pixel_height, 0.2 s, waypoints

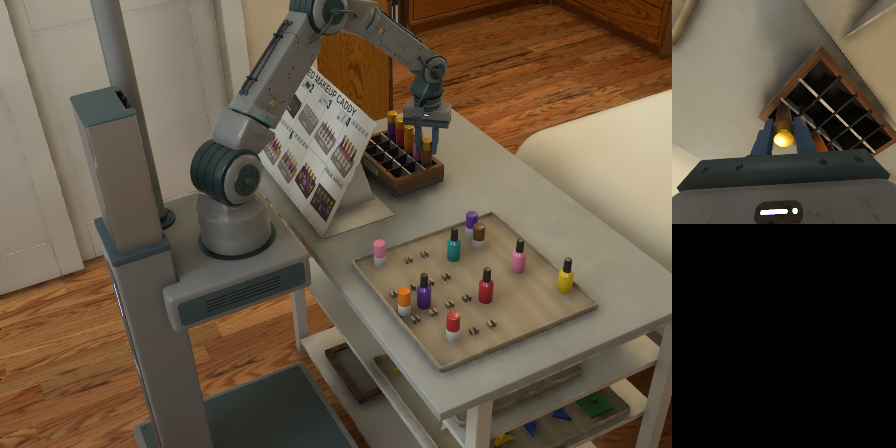R 169 1065 1771, 0 100 0, -96 -1 26, 27. Camera 1161, -3 59 81, 100 5 0

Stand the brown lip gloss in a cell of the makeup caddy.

R426148093500500500512
